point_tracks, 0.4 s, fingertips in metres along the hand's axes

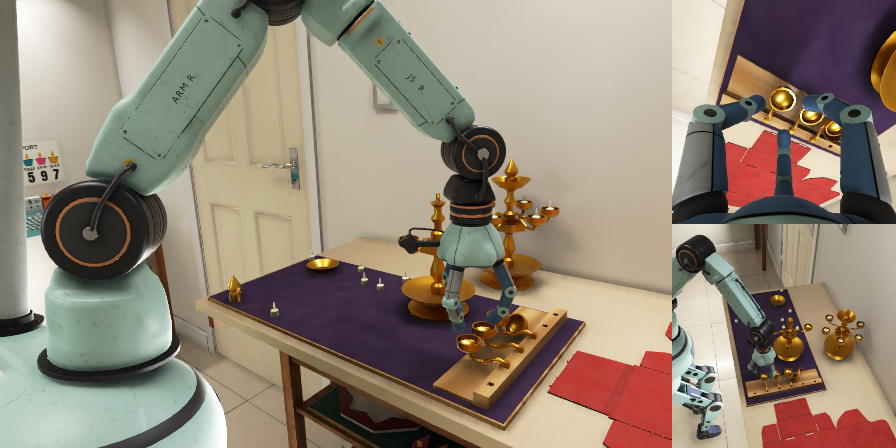R 206 140 701, 6 97 25, 67 -23 70, 49, tips 0 -32 146, 28 16 146, -28 16 146. Base. Camera 418, -6 -97 -25
0: (469.5, 239.5, 0.671)
1: (457.6, 322.5, 0.677)
2: (478.5, 306.0, 0.726)
3 thumb: (0.000, -0.032, 0.146)
4 index: (0.028, 0.016, 0.146)
5 middle: (-0.028, 0.016, 0.146)
base: (0.000, 0.000, 0.000)

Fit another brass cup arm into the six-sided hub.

0: (468.6, 248.6, 0.673)
1: (456.8, 331.3, 0.679)
2: (477.7, 314.3, 0.727)
3 thumb: (0.000, -0.033, 0.146)
5 middle: (-0.029, 0.017, 0.146)
